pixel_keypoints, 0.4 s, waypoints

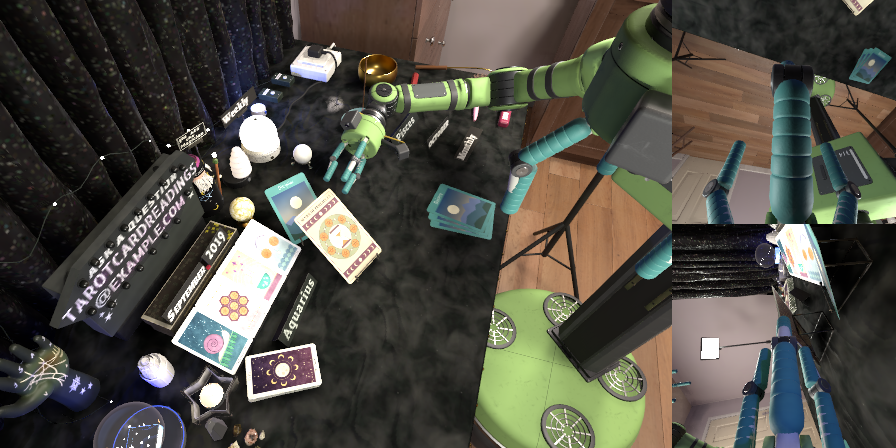R 9 -90 838, -42 82 -40, -40 22 89, 40. L 196 -8 326, 2 60 80, -41 -72 56, 102. Camera 715, -2 -61 -80

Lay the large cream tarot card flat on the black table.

R519390487502450486489463487 L842285500
